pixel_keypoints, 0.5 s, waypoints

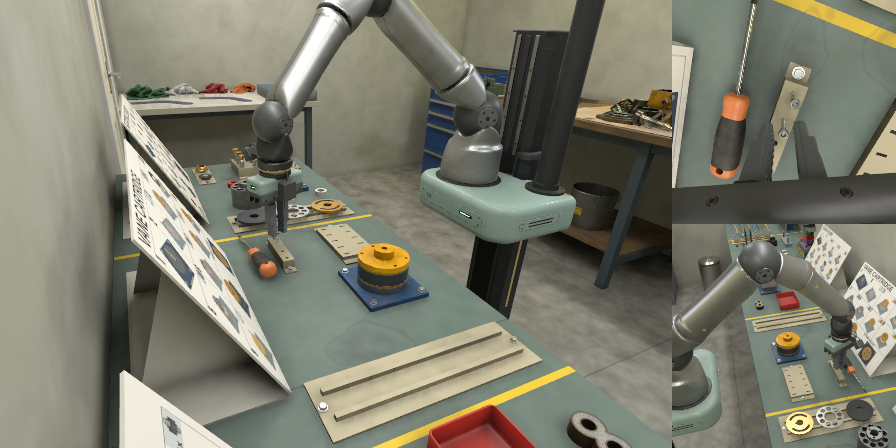R -124 9 890, -2 91 42, 66 -31 69, 18. Base. Camera 447, 2 -91 -42

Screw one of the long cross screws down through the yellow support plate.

R439418496437501503444497489
